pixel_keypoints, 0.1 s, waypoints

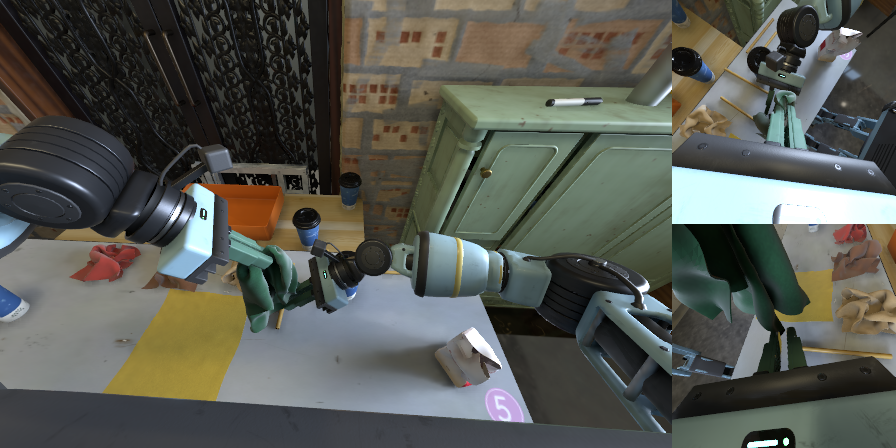R -99 166 483, -84 49 21, -23 -69 69, 10. L -111 50 336, 54 44 71, 34 66 -67, 3. Base. Head 3 45. Camera 629, 0 -71 -71

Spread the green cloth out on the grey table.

R500576499454623500453603500 L342496498426557503425542494 B500500500 E502500
